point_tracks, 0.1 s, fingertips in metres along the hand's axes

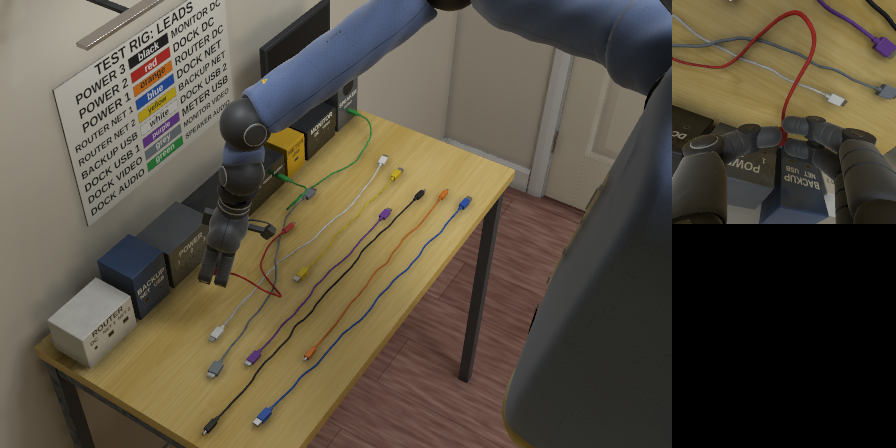R -230 92 1765, -25 68 69, -16 67 -72, 1, tips 0 -14 158, 15 7 160, -15 12 162. Base. Camera 1370, 0 -72 -69
0: (226.9, 228.6, 1.683)
1: (217.9, 266.6, 1.773)
2: (215.1, 274.3, 1.757)
3 thumb: (0.000, -0.014, 0.158)
4 index: (0.015, 0.007, 0.160)
5 middle: (-0.015, 0.012, 0.162)
base: (0.000, 0.000, 0.000)

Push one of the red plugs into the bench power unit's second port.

0: (226.7, 225.1, 1.706)
1: (219.2, 261.5, 1.799)
2: (215.0, 268.3, 1.785)
3 thumb: (0.000, -0.008, 0.155)
4 index: (0.015, 0.001, 0.156)
5 middle: (-0.015, 0.004, 0.157)
